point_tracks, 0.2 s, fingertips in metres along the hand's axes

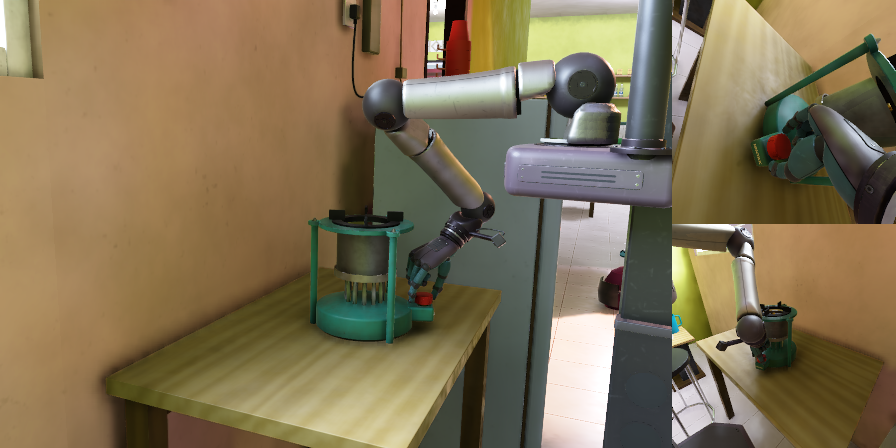R 196 161 1347, -21 93 31, -80 1 -60, 33, tips 15 14 125, 15 80 126, 7 44 74, -10 40 66, -22 39 59. Base. Camera 470, 2 -98 -18
0: (436.4, 245.7, 1.310)
1: (430.7, 293.7, 1.363)
2: (413.8, 295.7, 1.331)
3 thumb: (0.015, 0.014, 0.125)
4 index: (0.015, 0.080, 0.126)
5 middle: (0.007, 0.044, 0.074)
6 ring: (-0.010, 0.040, 0.066)
7 little: (-0.022, 0.039, 0.059)
base: (0.000, 0.000, 0.000)

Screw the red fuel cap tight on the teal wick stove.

0: (444.6, 248.1, 1.314)
1: (426.5, 292.8, 1.370)
2: (419.1, 297.6, 1.323)
3 thumb: (0.015, 0.013, 0.125)
7 little: (-0.021, 0.039, 0.060)
